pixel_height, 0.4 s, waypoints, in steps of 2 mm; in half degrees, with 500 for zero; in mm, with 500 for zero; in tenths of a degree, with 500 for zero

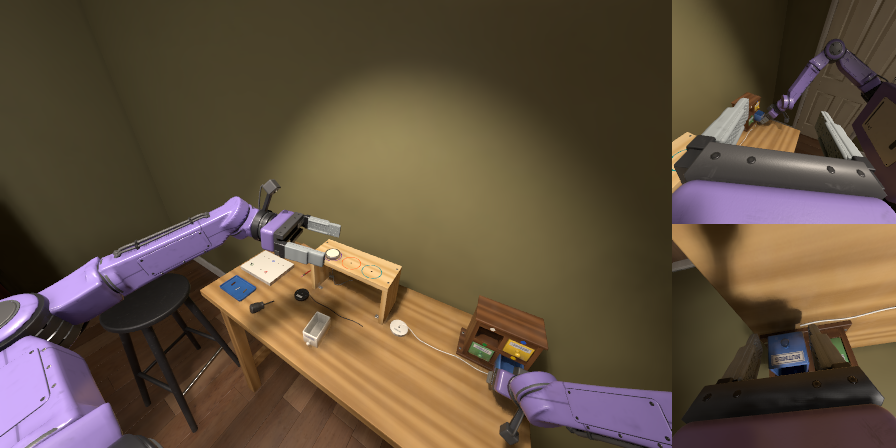R 444 652 299, 32 82 47, -83 0 56, 66. L -17 253 374, 95 12 -29, -29 0 -96, 94. Base. Camera 1521, 0 49 87, 100 0 0

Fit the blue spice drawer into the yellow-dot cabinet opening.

R506387434501500500464 L326242634 B500500500
